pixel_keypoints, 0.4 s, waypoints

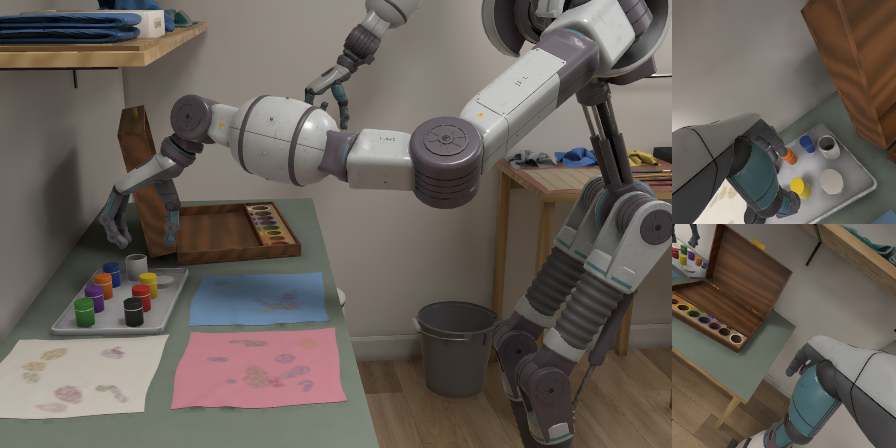R -34 -285 2146, 1 96 29, -98 6 -18, 62, tips 21 2 153, 21 114 155, 8 55 93. L -357 22 1416, 0 96 28, 100 -1 2, 62, tips 21 -17 153, 29 -99 155, 6 -100 154. Base. Camera 553, 0 -96 -29

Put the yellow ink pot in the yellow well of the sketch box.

R487286500502349500472351500t500499500i500501500m500500500 L306429502332521501291521502t500498500i500502500m500501500
